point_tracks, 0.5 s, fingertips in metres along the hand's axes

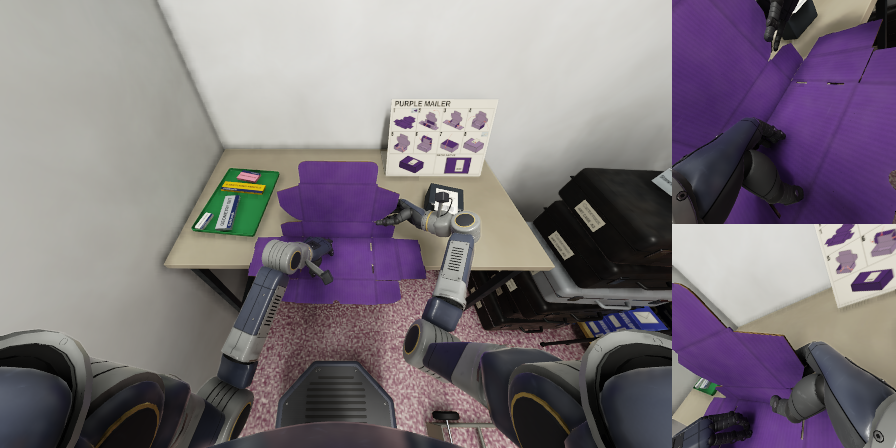R 135 -22 701, -92 27 29, 2 -70 71, 30, tips 15 24 124, 21 70 125, 3 69 125, -12 70 122, -28 72 109. L -47 127 717, -1 59 80, -55 67 -50, 78, tips 14 -5 125, 21 -97 127, 4 -99 124, -12 -97 121, -28 -98 106. Base. Head 0 52. Camera 1459, 0 -62 -79
0: (417.5, 204.5, 0.666)
1: (379.2, 221.5, 0.683)
2: (377.3, 210.6, 0.718)
3 thumb: (0.015, 0.024, 0.124)
4 index: (0.021, 0.070, 0.125)
5 middle: (0.003, 0.069, 0.125)
6 ring: (-0.012, 0.070, 0.122)
7 little: (-0.028, 0.072, 0.109)
10: (318.7, 243.0, 0.620)
11: (311.1, 274.6, 0.692)
12: (329.0, 251.3, 0.741)
13 thumb: (0.014, -0.005, 0.125)
14 index: (0.021, -0.097, 0.127)
15 middle: (0.004, -0.099, 0.124)
16 ring: (-0.012, -0.097, 0.121)
17 little: (-0.028, -0.098, 0.106)
base: (0.000, 0.000, 0.000)
head: (0.000, 0.907)

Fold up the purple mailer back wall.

0: (418.4, 198.1, 0.721)
1: (382.8, 209.9, 0.713)
2: (380.1, 203.6, 0.761)
3 thumb: (0.015, 0.022, 0.124)
4 index: (0.021, 0.072, 0.125)
5 middle: (0.004, 0.071, 0.125)
6 ring: (-0.012, 0.072, 0.122)
7 little: (-0.028, 0.074, 0.109)
10: (318.2, 244.5, 0.634)
11: (311.3, 276.1, 0.701)
12: (327.1, 256.5, 0.749)
13 thumb: (0.015, -0.010, 0.125)
14 index: (0.021, -0.095, 0.127)
15 middle: (0.004, -0.094, 0.125)
16 ring: (-0.012, -0.098, 0.122)
17 little: (-0.028, -0.098, 0.105)
head: (0.001, 0.907)
